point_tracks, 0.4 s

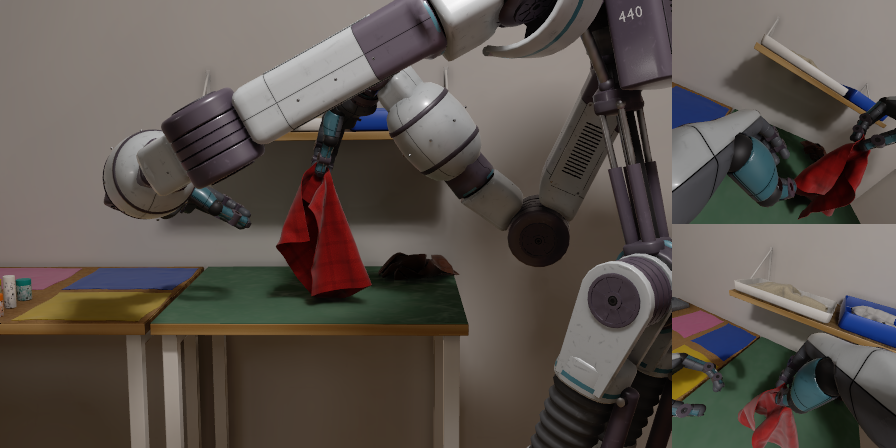R -30 -115 1951, -33 94 9, -12 -14 98, 0, tips 22 50 154, 30 70 155, 6 64 156. L -188 -12 1928, 88 42 22, 16 17 -97, 34, tips 21 -31 153, 30 -85 154, 6 -85 154. Base. Camera 1202, -1 -99 -14
0: (340.0, 108.3, 1.940)
1: (320.6, 165.8, 1.941)
2: (319.6, 165.0, 1.961)
3: (0.022, 0.050, 0.154)
4: (0.030, 0.070, 0.155)
5: (0.006, 0.064, 0.156)
10: (184.1, 190.8, 1.901)
11: (240.5, 219.3, 1.902)
12: (238.7, 214.8, 1.954)
13: (0.021, -0.031, 0.153)
14: (0.030, -0.085, 0.154)
15: (0.006, -0.085, 0.154)
base: (0.000, 0.000, 0.000)

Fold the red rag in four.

0: (348.1, 89.3, 1.936)
1: (322.1, 143.9, 1.932)
2: (320.5, 143.4, 1.951)
3: (0.023, 0.071, 0.146)
4: (0.030, 0.057, 0.151)
5: (0.006, 0.056, 0.151)
10: (174.0, 210.5, 1.876)
11: (234.2, 232.7, 1.878)
12: (231.5, 228.3, 1.930)
13: (0.022, -0.031, 0.153)
15: (0.006, -0.084, 0.154)
